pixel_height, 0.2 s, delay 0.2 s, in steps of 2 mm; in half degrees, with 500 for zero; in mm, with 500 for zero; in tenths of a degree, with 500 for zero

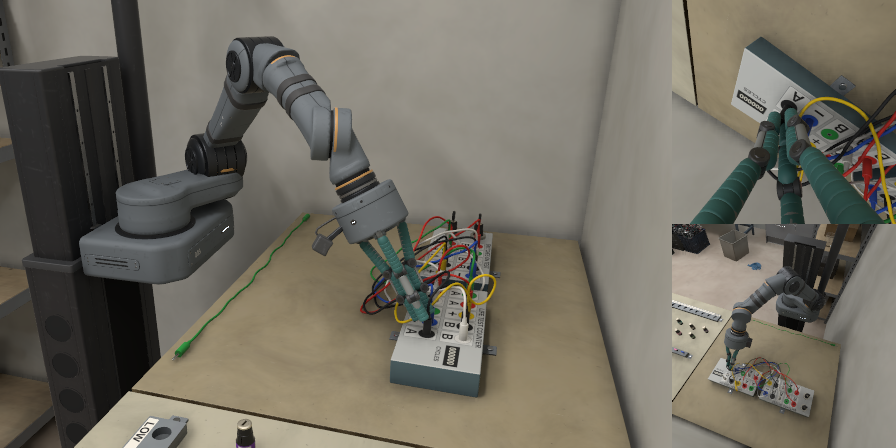R 130 444 785, 46 85 -26, -72 53 45, 8. Base. Camera 1340, 0 36 93, 100 -1 0

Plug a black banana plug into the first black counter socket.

R420316443502500502492 B500500500
